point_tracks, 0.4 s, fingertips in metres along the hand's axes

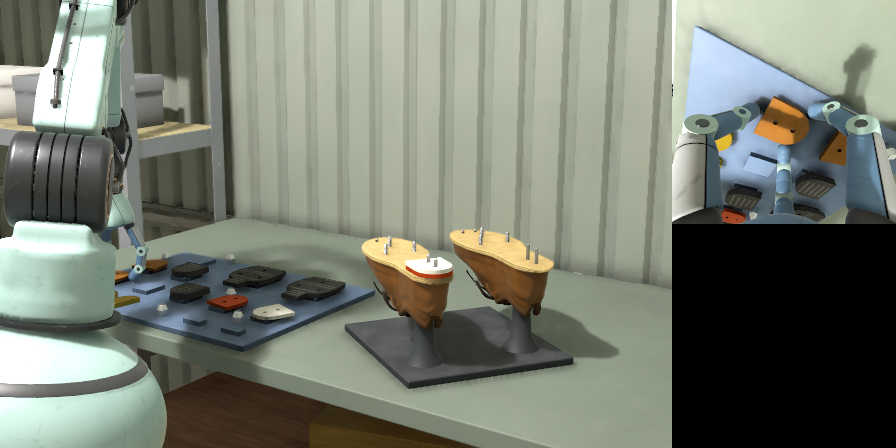R -404 88 1787, 1 97 24, 64 -19 75, 63, tips 0 -40 146, 34 20 147, -34 20 147. Base. Camera 1295, -1 -97 -23
0: (106.7, 207.1, 1.758)
1: (92.4, 277.1, 1.756)
2: (129.4, 266.7, 1.818)
3 thumb: (0.000, -0.040, 0.146)
4 index: (0.034, 0.020, 0.147)
5 middle: (-0.034, 0.020, 0.147)
base: (0.000, 0.000, 0.000)

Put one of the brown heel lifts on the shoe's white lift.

0: (106.6, 207.0, 1.758)
1: (97.9, 275.5, 1.765)
2: (124.1, 268.1, 1.809)
3 thumb: (0.000, -0.033, 0.146)
4 index: (0.027, 0.015, 0.146)
5 middle: (-0.026, 0.015, 0.146)
